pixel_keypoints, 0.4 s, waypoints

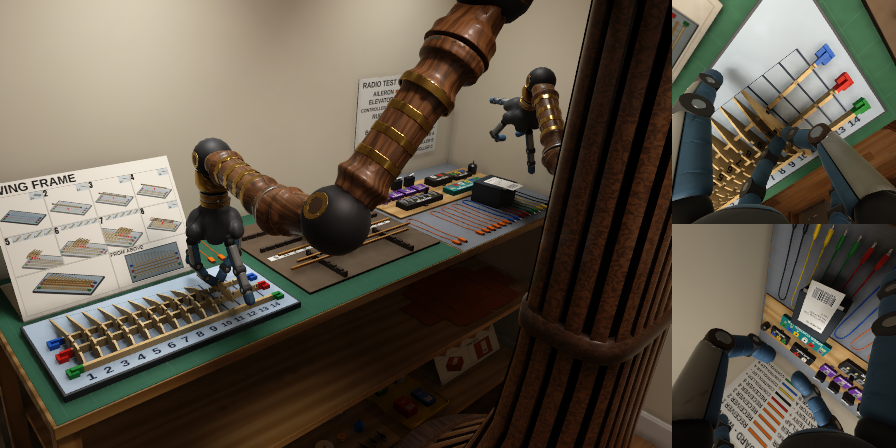R 583 -290 1918, -5 44 90, -95 26 -18, 37, tips 0 -29 163, 146 0 157, 0 28 163, -146 0 158. L -270 121 1294, -5 92 40, 73 -23 64, 0, tips 0 8 177, 116 0 177, 0 -9 178, -129 0 171. Base. Camera 1483, 5 -91 -40

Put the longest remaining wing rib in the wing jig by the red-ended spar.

R684337500678368500665372500i500500500m500500500r500500500 L379507501t500472478i500500500m500540464r500500500 B500499500
